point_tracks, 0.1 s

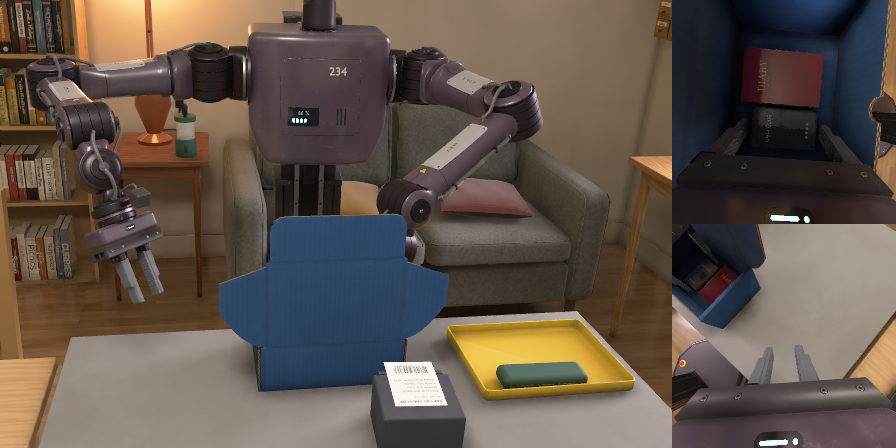R -308 110 1189, 35 93 9, -57 29 -77, 30. L 16 221 1284, -37 88 30, -17 -38 91, 100. Base. Camera 1493, 4 -92 -38
0: (117.7, 221.8, 1.177)
1: (157.1, 285.2, 1.208)
2: (133.3, 296.3, 1.169)
10: (370.3, 290.7, 1.248)
11: (337.9, 331.1, 1.338)
12: (350.6, 368.2, 1.229)
base: (0.000, 0.000, 0.000)

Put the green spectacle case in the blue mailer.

0: (117.7, 221.7, 1.177)
1: (157.1, 285.1, 1.208)
2: (133.3, 296.2, 1.169)
10: (370.8, 282.8, 1.242)
11: (338.2, 323.9, 1.333)
12: (351.0, 360.5, 1.224)
